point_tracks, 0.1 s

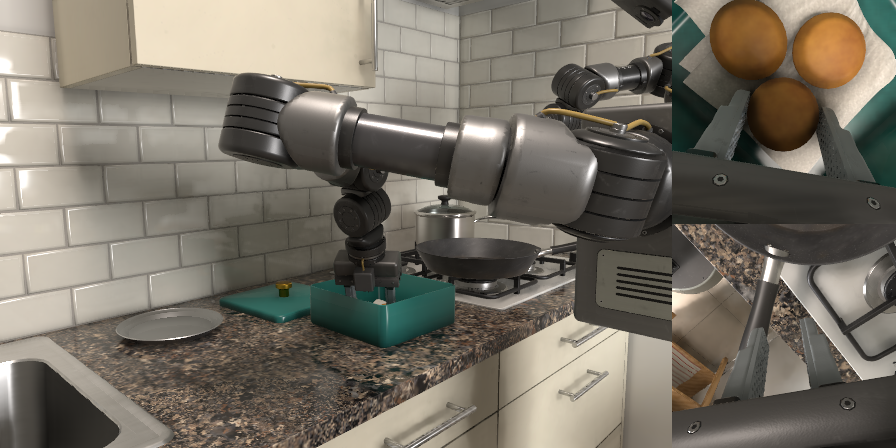R 507 -25 1226, 2 99 13, -31 -12 94, 28. L 66 161 979, 11 89 45, 97 1 -25, 57. Camera 324, -2 -99 -13
0: (560.1, 158.9, 1.210)
1: (566.0, 213.2, 1.203)
2: (551.0, 211.1, 1.248)
10: (365.8, 255.2, 0.925)
11: (392.3, 313.2, 0.969)
12: (350.7, 311.0, 0.989)

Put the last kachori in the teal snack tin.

0: (560.0, 158.9, 1.210)
1: (565.9, 213.2, 1.203)
2: (551.0, 211.1, 1.249)
10: (365.8, 255.9, 0.925)
11: (395.5, 314.0, 0.968)
12: (347.5, 311.4, 0.990)
